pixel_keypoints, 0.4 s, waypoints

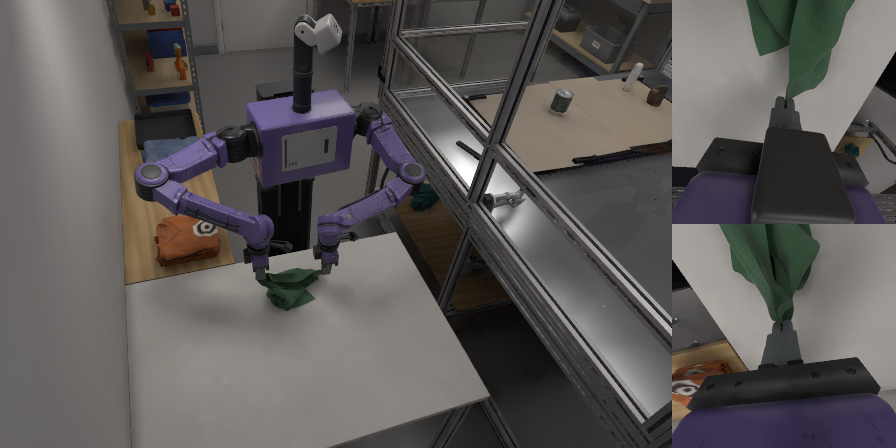R -241 161 1533, -7 71 70, 23 70 -68, 2. L -34 153 1610, -8 70 71, -24 -71 67, 2. Base. Camera 1329, 7 -71 -70

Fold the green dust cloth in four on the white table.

R424524482425561481425565485 L500516467497552466498556470 B500500500
